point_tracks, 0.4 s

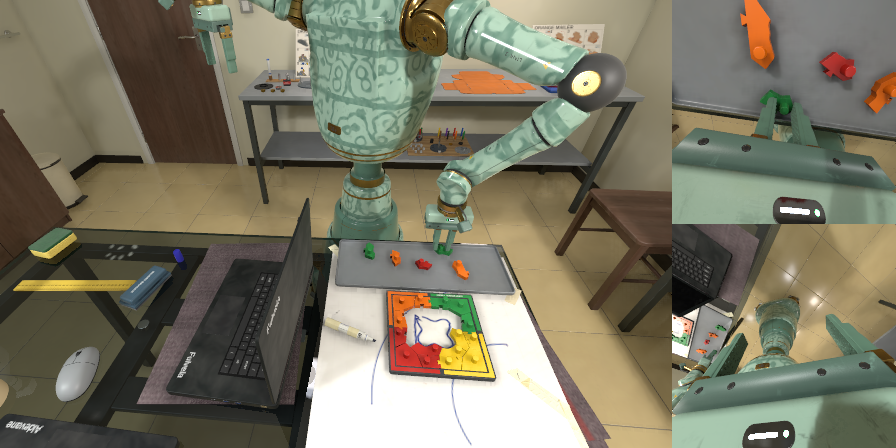R -285 -399 800, 3 78 63, -65 -46 60, 110. L 291 59 888, 3 78 62, -99 -6 12, 22. Base. Camera 1390, -3 -78 -63
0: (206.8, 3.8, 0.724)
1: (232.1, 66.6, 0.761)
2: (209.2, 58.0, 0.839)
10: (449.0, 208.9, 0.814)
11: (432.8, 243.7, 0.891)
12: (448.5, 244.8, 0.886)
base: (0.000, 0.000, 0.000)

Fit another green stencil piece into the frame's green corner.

0: (206.9, 3.8, 0.725)
1: (232.2, 66.6, 0.761)
2: (209.3, 58.0, 0.839)
10: (449.2, 208.3, 0.812)
11: (435.7, 243.4, 0.888)
12: (445.8, 244.1, 0.885)
